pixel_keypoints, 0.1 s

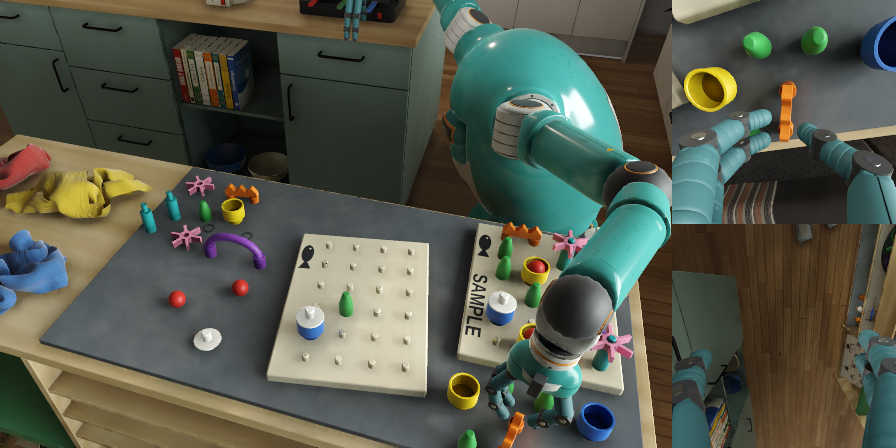R 60 -557 1579, 1 77 64, -27 62 -74, 126, tips 0 -75 146, 12 74 147, -12 74 147. L 260 264 792, -4 73 68, 84 40 -37, 23, tips 0 21 145, 12 -19 147, -12 -19 147. Base. Camera 1661, -2 -76 -65

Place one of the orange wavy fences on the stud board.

R521141500 L707709502697793501665766503t500500500i500500500m500500500
